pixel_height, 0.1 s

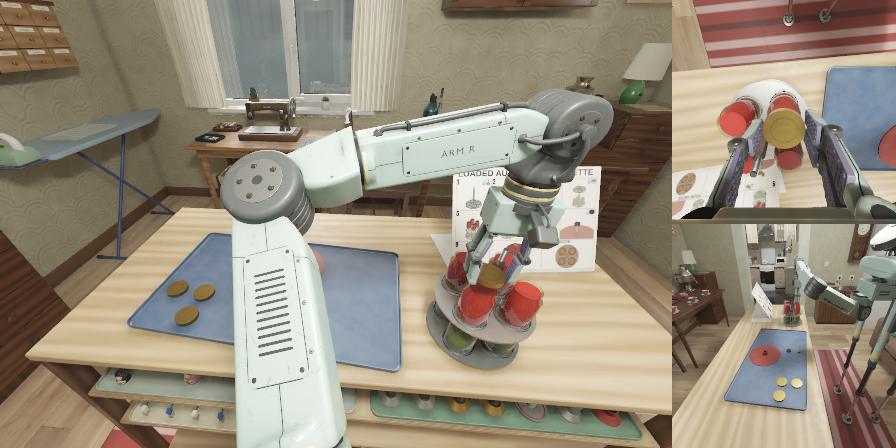R 269 328 333, 0 100 0, -99 0 17, 52. Base. Camera 559, 0 57 82, 100 0 0

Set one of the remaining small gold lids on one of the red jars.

R487277214500500500491 B500500500
